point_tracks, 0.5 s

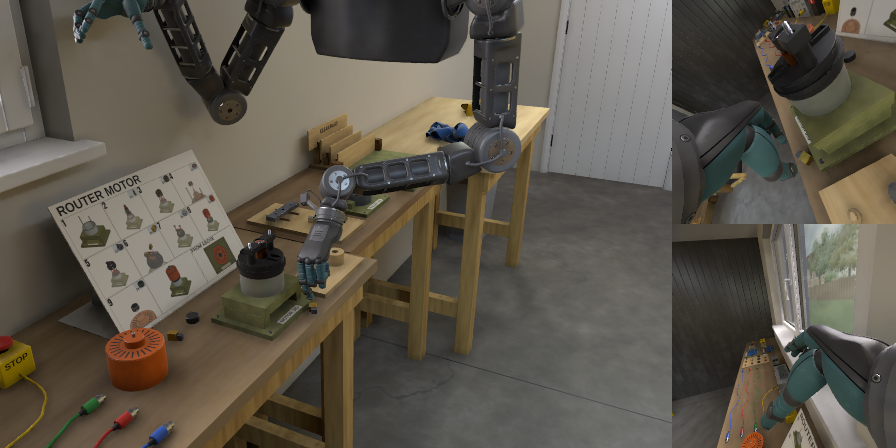R -411 -351 1177, 20 89 -40, -82 -7 -56, 96, tips 15 -12 123, 21 106 124, 4 106 125, -13 107 122. L -42 134 1320, 9 93 35, 45 -35 82, 21, tips 15 -21 125, 15 -72 125, 6 -43 74, -10 -40 66. Base. Camera 1548, -1 -92 -40
0: (111.7, -12.3, 1.225)
1: (146.1, 42.6, 1.210)
2: (82.8, 27.9, 1.144)
3: (0.015, -0.012, 0.123)
4: (0.021, 0.106, 0.124)
5: (0.004, 0.106, 0.125)
6: (-0.013, 0.107, 0.122)
10: (309.4, 234.0, 1.279)
11: (319.8, 282.8, 1.337)
12: (310.4, 291.3, 1.303)
13: (0.015, -0.021, 0.125)
14: (0.015, -0.072, 0.125)
15: (0.006, -0.043, 0.074)
16: (-0.010, -0.040, 0.066)
base: (0.000, 0.000, 0.000)

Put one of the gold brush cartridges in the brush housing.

0: (111.6, -12.4, 1.225)
1: (146.0, 42.5, 1.209)
2: (82.7, 27.9, 1.144)
10: (305.5, 241.0, 1.278)
11: (317.5, 287.3, 1.342)
12: (314.6, 297.1, 1.305)
